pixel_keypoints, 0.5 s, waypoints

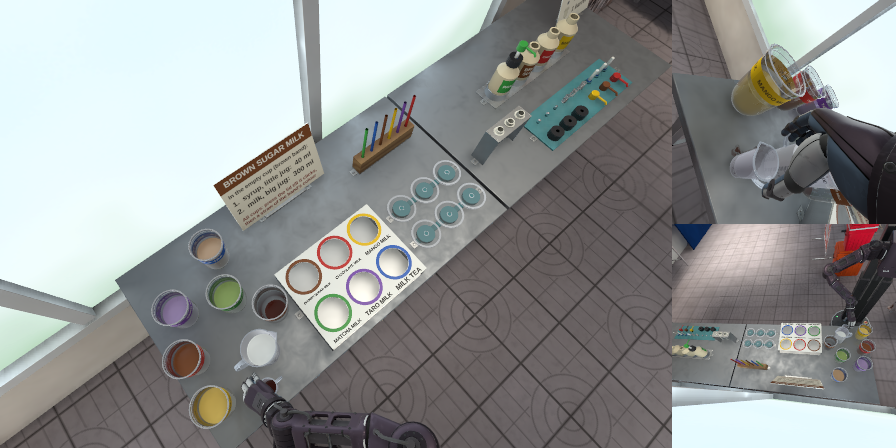R -181 430 972, 6 18 98, -93 -36 12, 65, tips 8 1 104, 18 79 106, 3 79 105, -10 80 102, -24 80 90. Base. Camera 1186, 2 -38 -93

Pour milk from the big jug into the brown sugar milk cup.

R413776475440765478412745478t500500500i501501500m500501500r500500500l500500500 B500500500
